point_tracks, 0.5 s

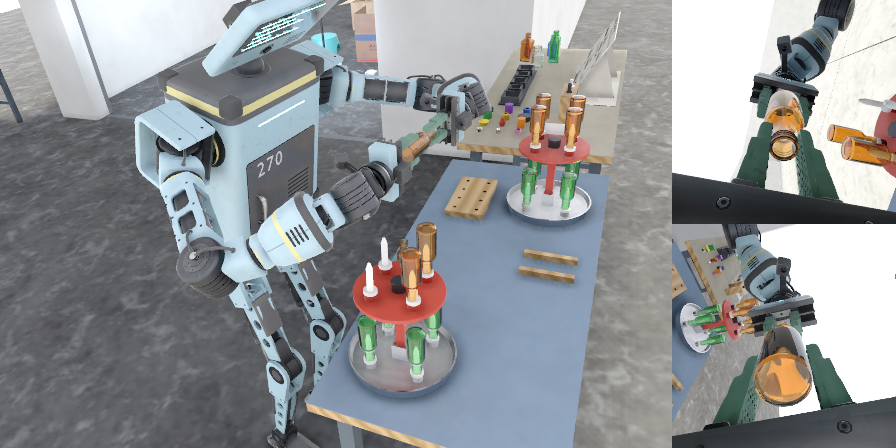R 155 -152 1153, 59 -49 64, -11 -83 -54, 42. L 199 -190 1203, -60 49 -64, 10 83 54, 23. Base. Camera 995, -11 -83 -54
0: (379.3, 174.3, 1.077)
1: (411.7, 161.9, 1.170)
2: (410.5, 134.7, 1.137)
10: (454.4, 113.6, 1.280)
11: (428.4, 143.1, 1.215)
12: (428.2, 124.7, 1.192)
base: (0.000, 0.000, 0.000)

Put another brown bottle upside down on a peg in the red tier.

0: (379.5, 174.3, 1.077)
1: (411.7, 159.8, 1.167)
2: (410.7, 136.9, 1.139)
10: (454.5, 113.7, 1.280)
11: (428.7, 147.5, 1.220)
12: (428.3, 119.9, 1.186)
